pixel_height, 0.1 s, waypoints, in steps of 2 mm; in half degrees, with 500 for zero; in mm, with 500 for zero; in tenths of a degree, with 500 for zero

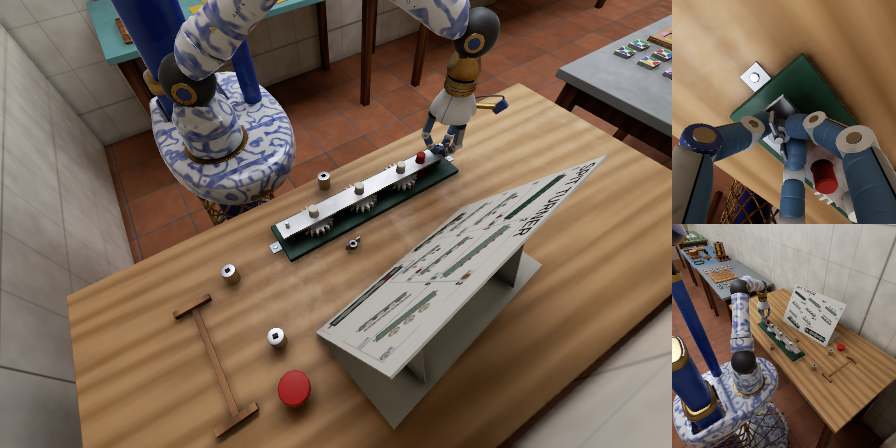R 224 520 571, 0 100 1, -64 1 -77, 12, tips 0 -16 148, 10 4 146, -5 14 145. Base. Camera 1423, -4 82 57, 100 5 0

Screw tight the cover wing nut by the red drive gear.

R441146451500510501488t501517492i484499492m502477493 B500500500
